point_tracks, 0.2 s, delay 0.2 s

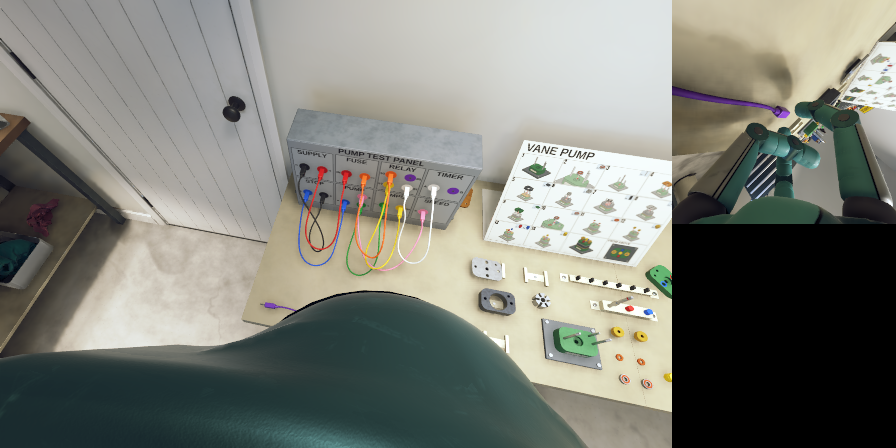R 241 263 818, 73 11 67, 61 -55 -57, 35, tips 0 29 106, 21 12 152, -20 12 153. Base. Head 18 61. Camera 1713, 0 -49 -87
0: (402.5, 332.7, 0.737)
1: (422.2, 331.2, 0.834)
2: (439.1, 323.3, 0.803)
3: (0.000, 0.029, 0.106)
4: (0.021, 0.012, 0.152)
5: (-0.020, 0.012, 0.153)
base: (0.000, 0.000, 0.000)
head: (0.321, 1.057)

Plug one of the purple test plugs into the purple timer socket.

0: (401.3, 333.8, 0.750)
1: (420.9, 332.2, 0.846)
2: (437.4, 324.5, 0.815)
4: (0.020, 0.011, 0.152)
5: (-0.021, 0.011, 0.153)
head: (0.319, 1.056)
